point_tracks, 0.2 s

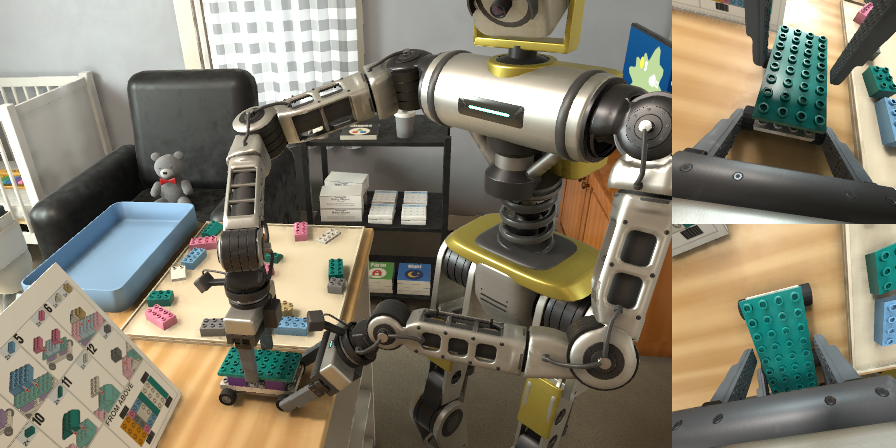R -127 222 916, 6 88 47, 19 -47 86, 70. L -67 265 927, -71 55 44, 17 -47 87, 89. Base. Camera 686, -6 -88 -47
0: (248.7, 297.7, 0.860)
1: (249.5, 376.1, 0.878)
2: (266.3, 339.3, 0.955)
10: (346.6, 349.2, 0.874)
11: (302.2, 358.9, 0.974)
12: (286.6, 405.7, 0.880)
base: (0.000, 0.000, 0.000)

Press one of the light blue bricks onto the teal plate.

0: (245.5, 286.0, 0.860)
1: (246.8, 364.6, 0.878)
2: (263.0, 328.7, 0.955)
10: (346.5, 350.0, 0.875)
11: (301.1, 363.5, 0.967)
12: (288.3, 402.1, 0.889)
